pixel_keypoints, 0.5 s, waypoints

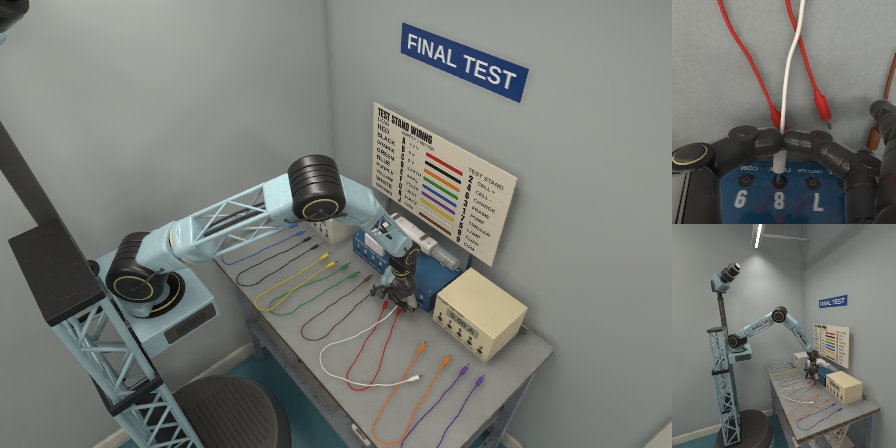R 213 271 1564, 5 71 70, -65 -51 57, 0, tips 0 -13 158, 30 95 176, 0 7 160, -30 94 176. Camera 1326, -4 -72 -69

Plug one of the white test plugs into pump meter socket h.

R573572441t500507496i500500500m500488492r500501500
